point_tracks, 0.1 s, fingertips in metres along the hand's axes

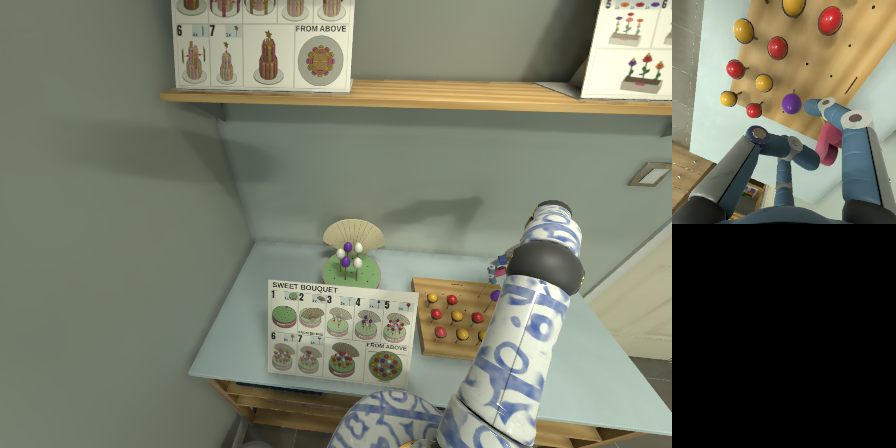R 527 191 746, -10 86 50, 20 -48 86, 48, tips 0 28 102, 30 17 147, -30 17 147. Base. Camera 1628, 0 -77 -64
0: (525.2, 253.9, 0.686)
1: (510.4, 292.8, 0.717)
2: (501.5, 277.4, 0.775)
3 thumb: (0.000, 0.028, 0.102)
4 index: (0.030, 0.017, 0.147)
5 middle: (-0.030, 0.017, 0.147)
base: (0.000, 0.000, 0.000)

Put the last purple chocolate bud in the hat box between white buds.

0: (522.3, 259.0, 0.695)
1: (507.8, 297.2, 0.726)
2: (499.2, 281.6, 0.785)
